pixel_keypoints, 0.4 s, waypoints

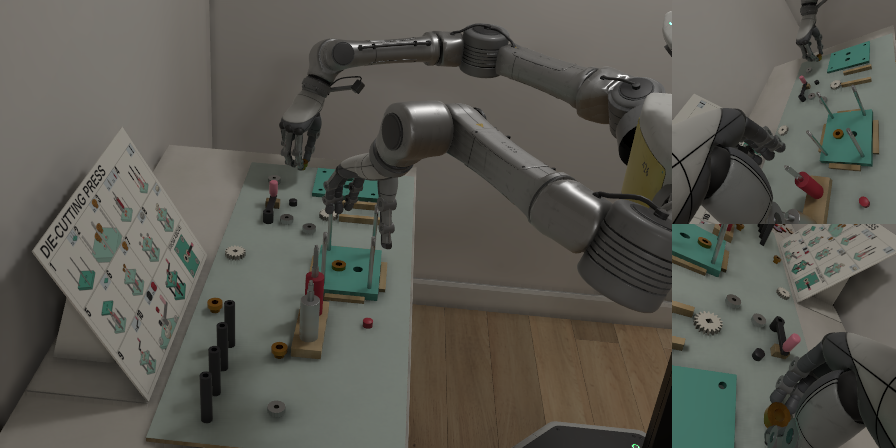R -75 -143 1971, -5 85 52, -57 40 -72, 20, tips 16 33 134, 26 69 136, 7 69 135, -11 46 61. L 48 -4 1381, -5 86 51, 57 45 -69, 104, tips 9 10 133, 25 -112 135, 6 -113 135, -11 -113 131. Base. Camera 958, 5 -86 -51

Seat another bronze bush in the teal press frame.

R479332455480407454474413459t500511497i499494498m500497499r500501499 L536392499554522500507469500t500500500m500500500 B500500500
